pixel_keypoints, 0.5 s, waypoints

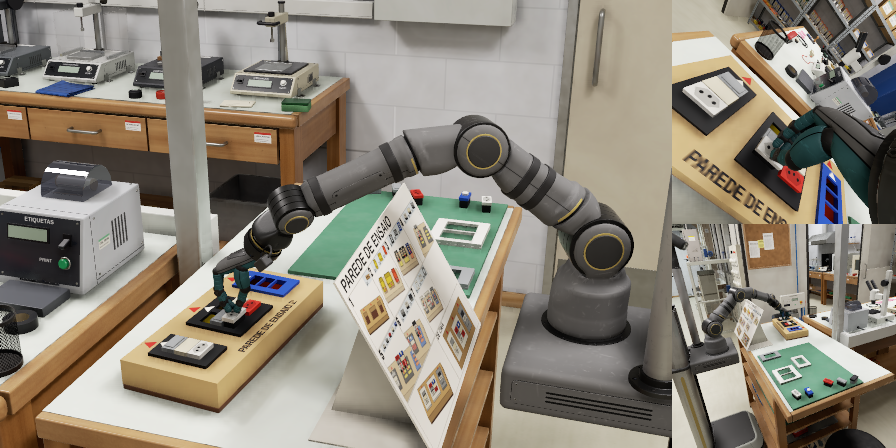R -174 139 1514, 0 93 37, -91 -15 38, 2, tips 13 32 104, 18 46 105, 4 48 105. Base. Camera 793, 0 -93 -38

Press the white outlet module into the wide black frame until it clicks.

R395545506406642506391638507t500499501i500501500m500500500 B500500500
